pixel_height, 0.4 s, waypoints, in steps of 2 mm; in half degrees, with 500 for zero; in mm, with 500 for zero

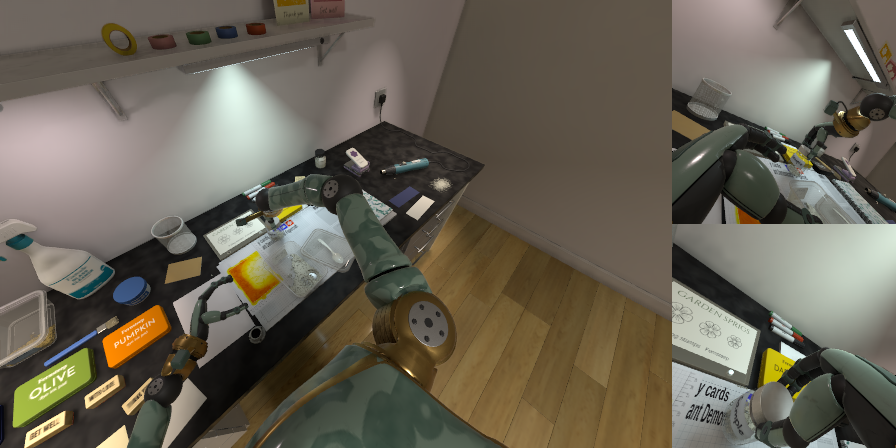R -200 541 468, 0 100 0, -31 0 95, 37, tips 12 12 104, 17 63 105, 3 61 105. L -239 515 220, 76 13 64, 64 5 -77, 72, tips 13 3 104, 18 -82 105, 3 -82 105. Camera 1387, 0 76 64, 100 0 0

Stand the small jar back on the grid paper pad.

R272221420500500500485t501513498i499491498m501496499 L234291436500500501501t500500500i500499500
